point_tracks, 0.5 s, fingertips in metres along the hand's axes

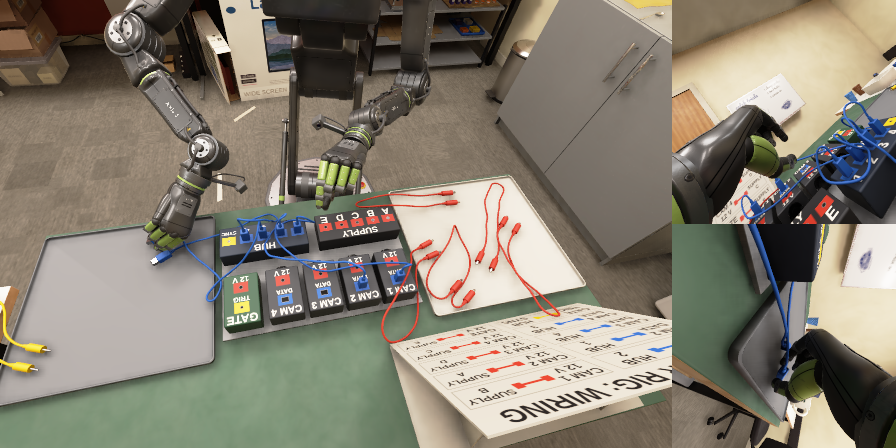R -387 32 694, -78 46 42, 19 82 -54, 12, tips 15 27 124, 15 66 126, 7 44 74, -10 40 66, -21 39 59. L -25 -41 605, -28 96 5, 22 1 97, 12, tips 15 -27 124, 15 -66 125, 6 -43 74, -10 -41 66, -21 -39 59. Base. Camera 625, 5 -56 -82
0: (191.0, 211.7, 0.643)
1: (160.1, 231.6, 0.703)
2: (158.4, 244.0, 0.685)
3 thumb: (0.015, 0.027, 0.124)
4 index: (0.015, 0.066, 0.126)
5 middle: (0.007, 0.044, 0.074)
6 ring: (-0.010, 0.040, 0.066)
7 little: (-0.021, 0.039, 0.059)
10: (339.6, 140.7, 0.599)
11: (324.4, 202.1, 0.621)
12: (319.9, 200.7, 0.589)
13 thumb: (0.015, -0.027, 0.124)
14 index: (0.015, -0.066, 0.125)
15 middle: (0.006, -0.043, 0.074)
16 ring: (-0.010, -0.041, 0.066)
17 little: (-0.021, -0.039, 0.059)
base: (0.000, 0.000, 0.000)

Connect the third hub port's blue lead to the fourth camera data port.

0: (190.5, 211.0, 0.641)
1: (159.5, 231.3, 0.700)
2: (157.9, 243.2, 0.683)
3 thumb: (0.015, 0.030, 0.124)
4 index: (0.015, 0.063, 0.126)
10: (339.6, 140.8, 0.599)
11: (324.4, 202.2, 0.621)
12: (319.9, 200.9, 0.589)
15 middle: (0.006, -0.043, 0.075)
16 ring: (-0.010, -0.041, 0.065)
17 little: (-0.021, -0.039, 0.058)
